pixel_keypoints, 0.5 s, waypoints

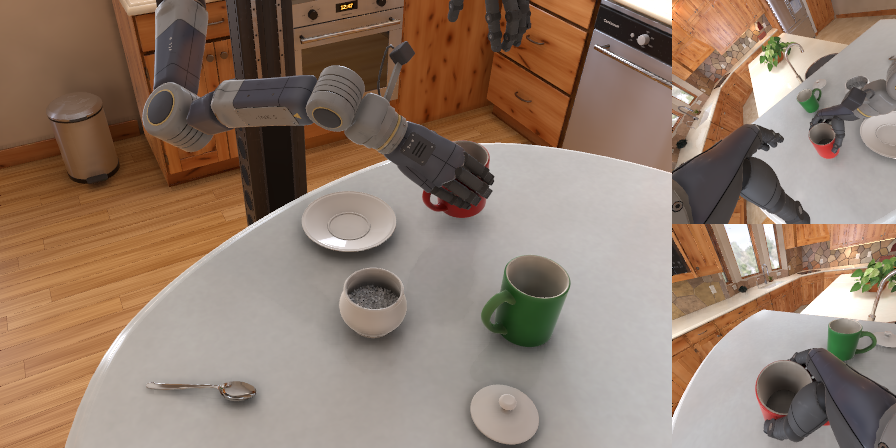R 194 -81 936, 54 23 81, 66 48 -58, 69, tips 15 6 125, 21 89 125, 3 91 125, -13 88 122, -27 88 109. L 208 -292 910, 1 76 65, -44 -58 69, 96, tips 15 12 123, 21 -106 124, 4 -106 125, -13 -107 122, -28 -104 102. Camera 640, -1 -76 -64

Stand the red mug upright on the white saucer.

R512382488542408481574444486t501528496i499488500m501491499r501495500l500500500 L650109500616187500662229500
